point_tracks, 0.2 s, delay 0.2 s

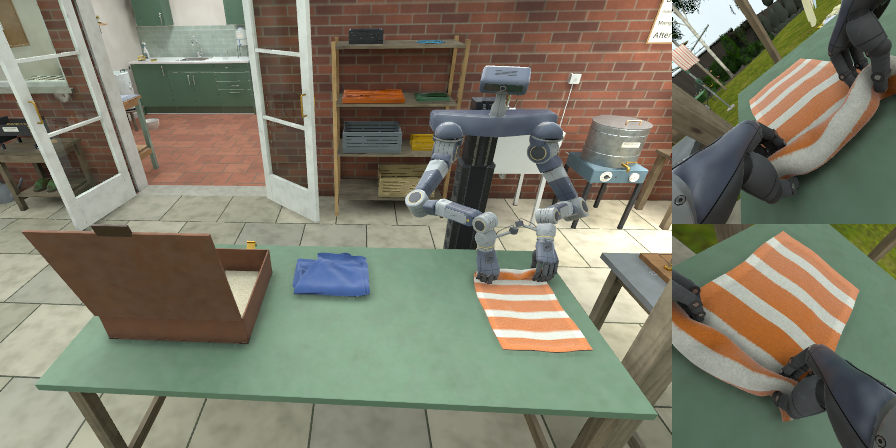R 591 199 1423, 14 54 83, 8 83 -55, 9, tips 16 35 124, 21 59 125, 4 59 125, -13 53 122, -27 55 109. L 776 199 1428, -9 89 44, 19 -42 89, 33, tips 15 -22 125, 21 -69 125, 4 -70 125, -12 -69 122, -27 -73 110. Base. Camera 1744, -2 -85 -52
0: (493.2, 260.0, 1.324)
1: (485.5, 270.7, 1.431)
2: (487.8, 277.4, 1.415)
3: (0.016, 0.035, 0.124)
4: (0.021, 0.059, 0.125)
5: (0.004, 0.059, 0.125)
6: (-0.013, 0.053, 0.122)
7: (-0.027, 0.055, 0.109)
10: (543.9, 247.5, 1.375)
11: (531.5, 270.4, 1.451)
12: (535.5, 277.8, 1.404)
13: (0.015, -0.022, 0.125)
14: (0.021, -0.069, 0.125)
15: (0.004, -0.070, 0.125)
16: (-0.012, -0.069, 0.122)
17: (-0.027, -0.073, 0.110)
base: (0.000, 0.000, 0.000)

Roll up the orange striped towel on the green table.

0: (493.3, 259.9, 1.324)
1: (485.5, 270.9, 1.431)
2: (487.8, 277.8, 1.414)
3: (0.015, 0.034, 0.125)
4: (0.020, 0.059, 0.125)
5: (0.004, 0.060, 0.125)
6: (-0.013, 0.059, 0.122)
7: (-0.027, 0.062, 0.109)
10: (546.8, 251.0, 1.355)
11: (533.0, 271.7, 1.439)
12: (535.7, 278.3, 1.407)
13: (0.015, -0.029, 0.125)
14: (0.021, -0.063, 0.125)
15: (0.004, -0.063, 0.125)
16: (-0.012, -0.063, 0.122)
17: (-0.028, -0.065, 0.110)
